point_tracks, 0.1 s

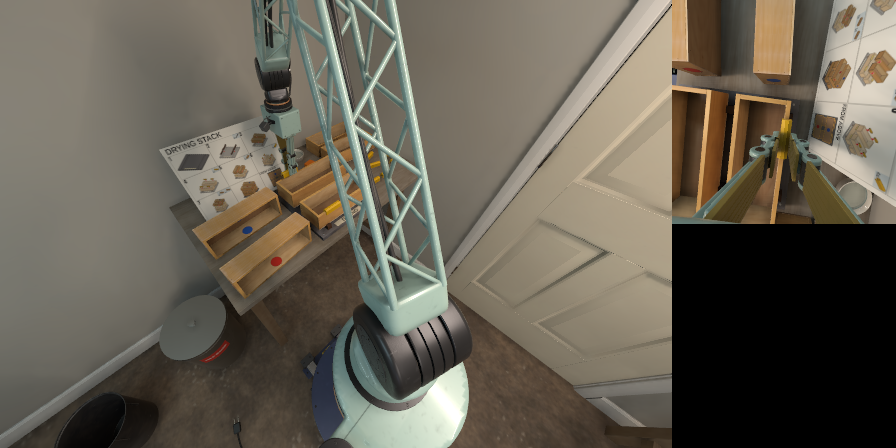R -189 -232 926, 0 65 76, -68 -56 47, 17. Base. Camera 690, 0 -65 -76
0: (284.3, 139.8, 0.834)
1: (291.9, 168.8, 0.917)
2: (286.7, 164.9, 0.935)
base: (0.000, 0.000, 0.000)

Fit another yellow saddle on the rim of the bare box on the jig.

0: (284.2, 140.1, 0.835)
1: (291.4, 168.7, 0.920)
2: (287.0, 165.4, 0.934)
